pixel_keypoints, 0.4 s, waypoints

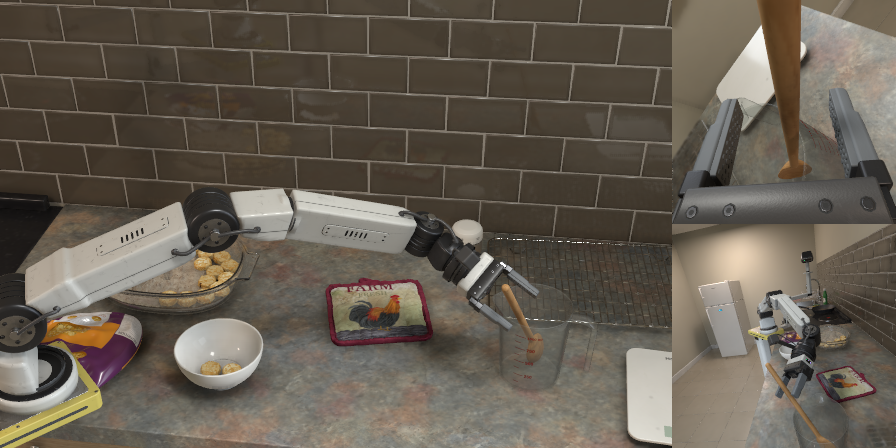R 281 129 1508, 76 60 -26, -65 73 -21, 58. Camera 2045, -2 -84 -55

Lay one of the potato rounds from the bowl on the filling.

R585514501659558503630610503
